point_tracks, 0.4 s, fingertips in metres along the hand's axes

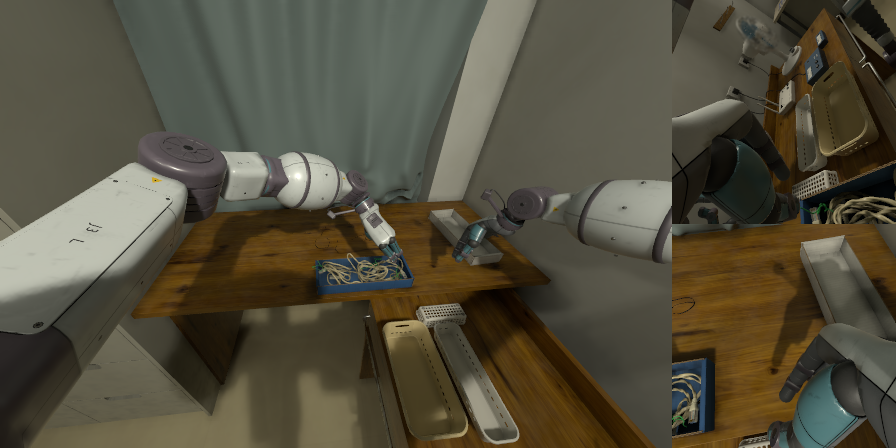R 404 102 740, -52 81 26, 32 -11 94, 13, tips 21 34 153, 23 81 155, 8 54 93. L 174 100 727, 45 68 57, -39 -42 82, 8, tips 21 -38 153, 23 -78 155, 8 -54 93. Base. Head 0 36. Camera 750, 0 -81 -58
0: (482.5, 224.5, 0.708)
1: (458.4, 255.2, 0.724)
2: (456.4, 252.8, 0.756)
3 thumb: (0.021, 0.034, 0.153)
4 index: (0.023, 0.081, 0.155)
5 middle: (0.008, 0.054, 0.093)
10: (375.8, 229.2, 0.658)
11: (386.2, 251.6, 0.738)
12: (391.3, 256.2, 0.716)
13 thumb: (0.021, -0.038, 0.153)
14 index: (0.023, -0.078, 0.155)
15 middle: (0.008, -0.054, 0.093)
base: (0.000, 0.000, 0.000)
head: (0.002, 0.621)

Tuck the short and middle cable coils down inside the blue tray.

0: (482.8, 224.4, 0.708)
1: (458.6, 255.1, 0.724)
2: (456.6, 252.7, 0.755)
4 index: (0.023, 0.082, 0.155)
10: (378.8, 228.4, 0.656)
11: (388.8, 250.9, 0.736)
12: (389.4, 257.5, 0.716)
